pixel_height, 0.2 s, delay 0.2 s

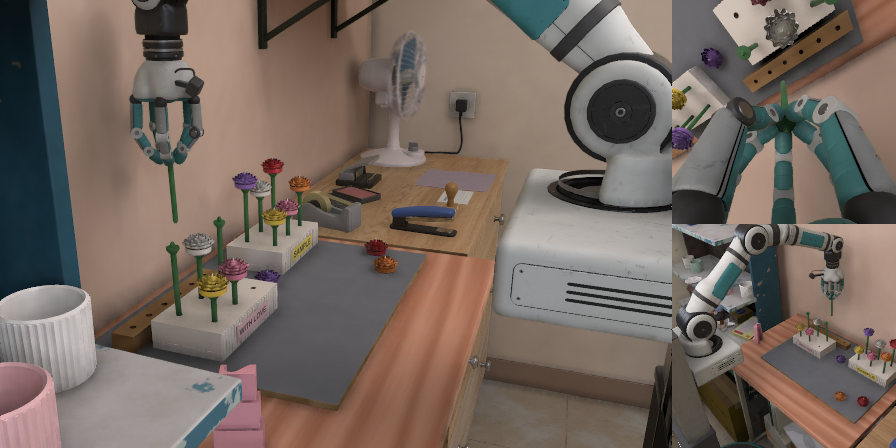R -261 239 1048, 0 100 1, -96 0 27, 14, tips 0 -14 146, 15 -5 146, 10 13 146, -9 11 146, -13 -4 145. Base. Camera 521, 0 32 95, 100 -1 0

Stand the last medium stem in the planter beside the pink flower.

R218136312500503500486t500515492i479507487m488483488r514483486l517505488
